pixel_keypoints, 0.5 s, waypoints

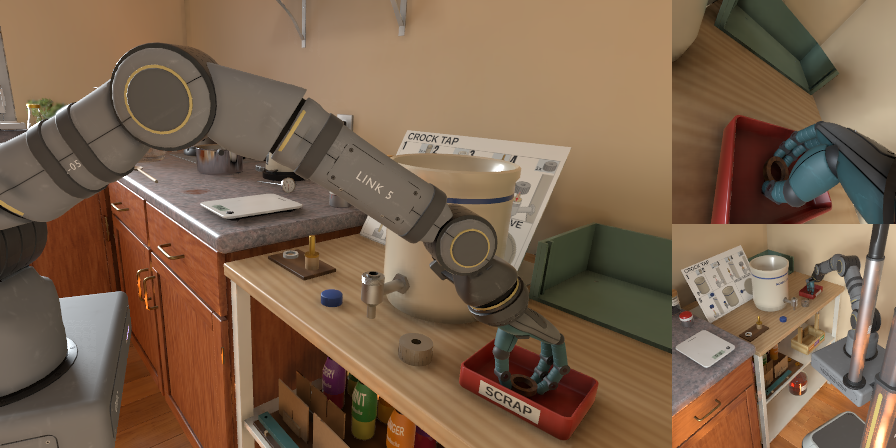R 229 193 524, -2 96 28, 100 1 6, 26, tips 13 19 104, 20 58 105, 5 58 105. Base. Camera 1203, 3 -96 -28

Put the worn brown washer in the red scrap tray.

R699602501663737501705736502t500496500i500504500m500504500 B500500500
